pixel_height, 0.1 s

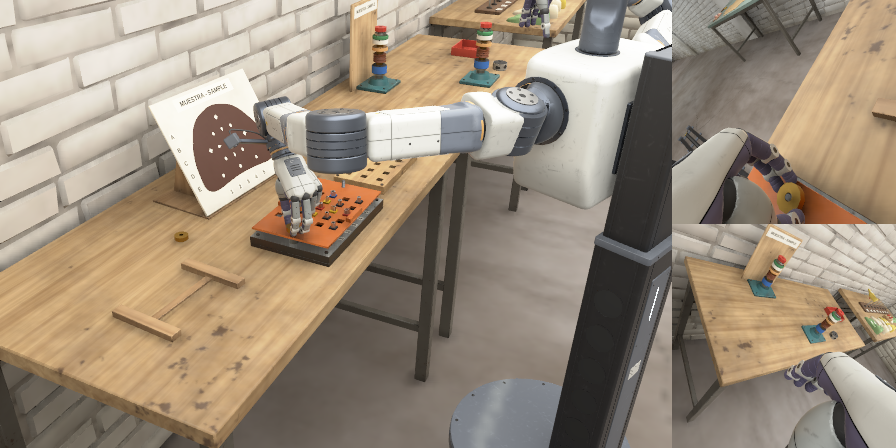R 513 398 1739, 0 100 0, -24 0 97, 96, tips 15 -12 123, 21 106 124, 4 106 125, -13 107 122, -28 104 102. L -83 662 1170, -1 100 0, -51 0 86, 23, tips 15 -26 124, 23 -63 125, 6 -63 125, -10 -43 56, -22 -42 51. Base. Camera 726, 0 49 87, 100 0 0

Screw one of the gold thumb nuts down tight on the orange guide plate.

R534027328 L293224063500497500485t501491498i500505499m500504498r500501500l501501500 B500500500
